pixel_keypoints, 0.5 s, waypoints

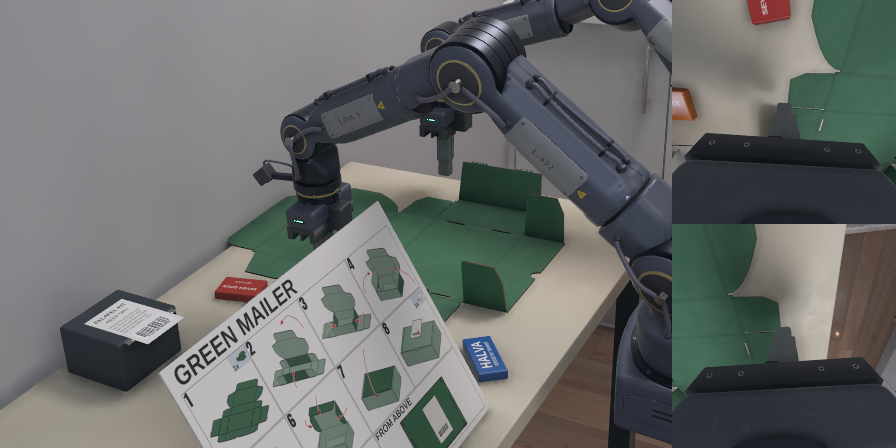R 194 -99 1948, 4 92 40, 51 -36 78, 0. L -15 65 1637, 8 88 47, 51 -44 74, 0. Base. Camera 832, -6 -90 -44

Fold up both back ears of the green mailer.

R606332505604431507610423508 L480474505490577503482586503
